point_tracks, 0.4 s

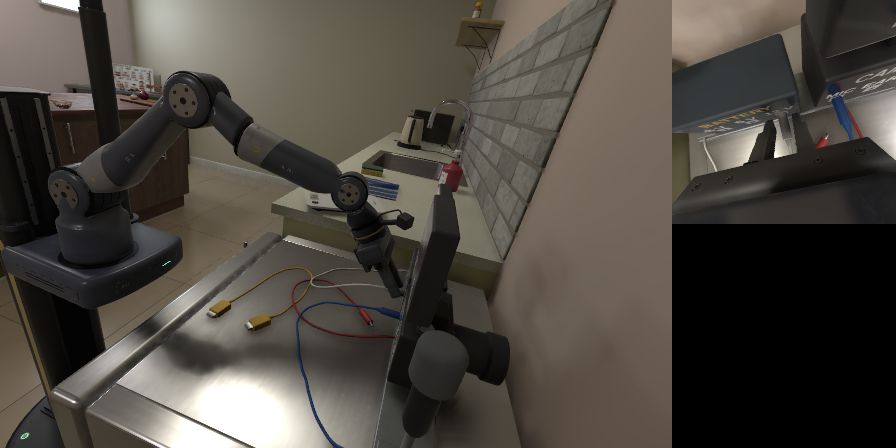R 125 132 644, 43 88 20, -30 35 -89, 26. Base. Camera 1386, 15 -91 -40
0: (371.3, 236.1, 0.621)
1: (396.1, 280.5, 0.665)
2: (393.3, 292.1, 0.624)
base: (0.000, 0.000, 0.000)

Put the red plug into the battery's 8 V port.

0: (363.4, 222.6, 0.618)
1: (389.1, 268.8, 0.659)
2: (385.0, 279.5, 0.619)
